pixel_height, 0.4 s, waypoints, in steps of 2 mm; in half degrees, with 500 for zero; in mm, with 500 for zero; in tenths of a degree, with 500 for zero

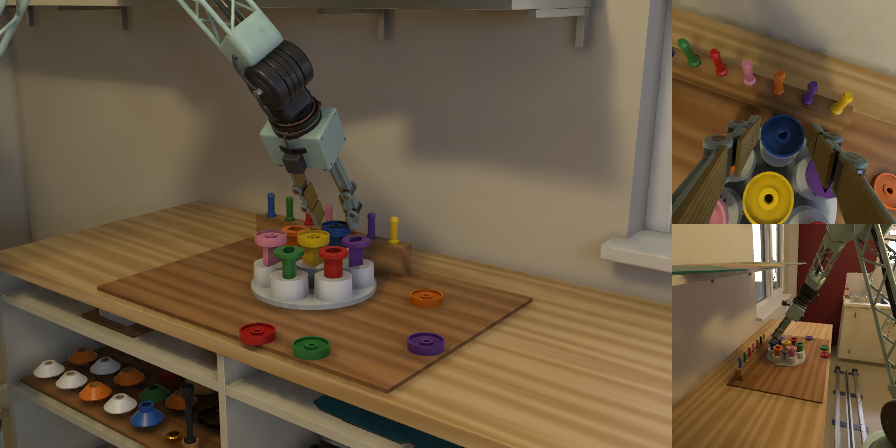R -4 403 1511, 26 82 50, 89 -1 -45, 65. Base. Camera 1423, 0 27 96, 100 0 0

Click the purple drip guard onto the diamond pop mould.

R343203526501502500509 B500500500
